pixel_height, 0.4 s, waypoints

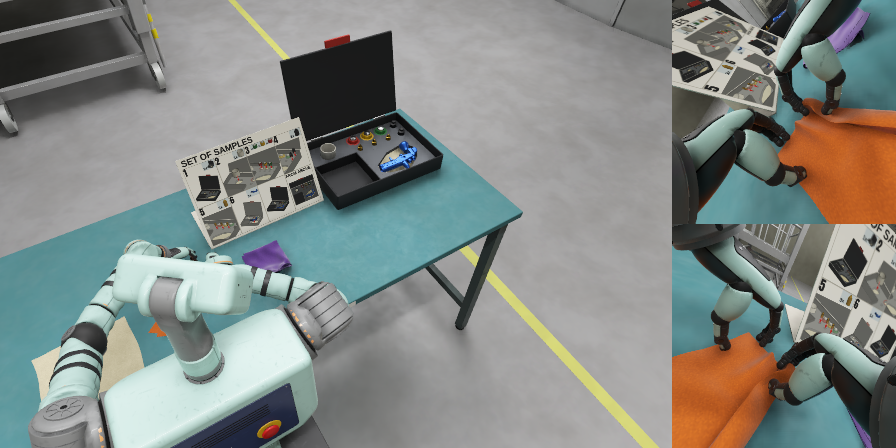R -394 1167 836, -34 94 5, -9 -8 99, 21, tips 14 27 102, 17 57 103, 3 64 104. L -461 1166 851, 4 100 0, -50 3 -87, 41, tips 13 -13 104, 18 -66 105, 4 -66 105. Base. Camera 1180, 0 75 66, 100 0 0

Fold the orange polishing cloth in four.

R207274011500500500479t500511498i500490499m500489500 L185270011500500500487t500494500i500509500m500508500 B500500500
